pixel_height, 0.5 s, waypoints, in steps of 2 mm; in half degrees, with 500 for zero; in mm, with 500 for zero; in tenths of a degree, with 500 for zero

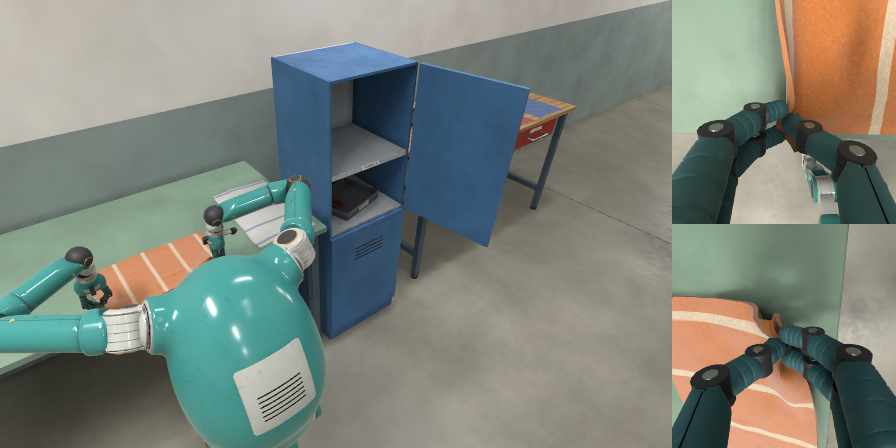R -454 1055 1267, -19 95 24, 57 31 -76, 0, tips 0 -7 145, 12 4 146, -12 5 147. L -782 1054 1009, -13 98 15, 81 2 59, 0, tips 0 7 145, 12 -5 148, -12 -4 146. Base. Camera 1908, 0 58 81, 100 0 0

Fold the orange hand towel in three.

R219263417498500498500t500530480i500478487m500477487 L102314417495500497500t500486493i500513494m500510495
